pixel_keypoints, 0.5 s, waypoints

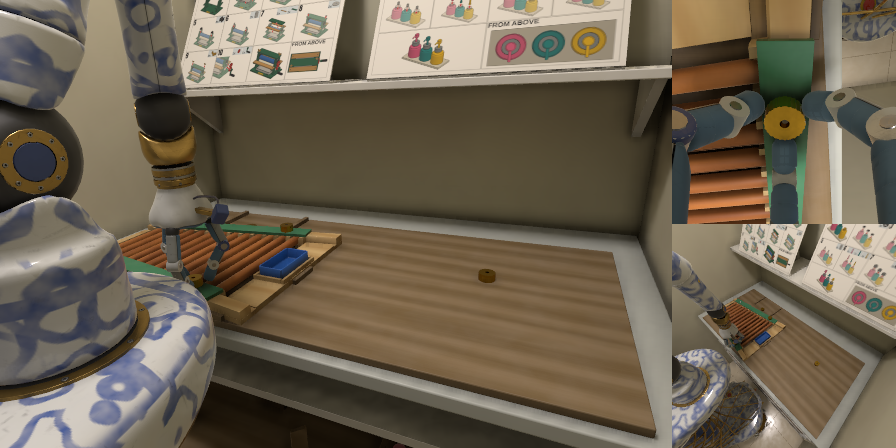R -226 82 690, 6 94 33, -91 19 -38, 29, tips 0 -23 147, 19 11 147, -20 12 146. Base. Camera 1147, -5 -94 -32

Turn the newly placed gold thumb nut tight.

R345466500364569504351580497t500508498i493496498m506497499 B500500500
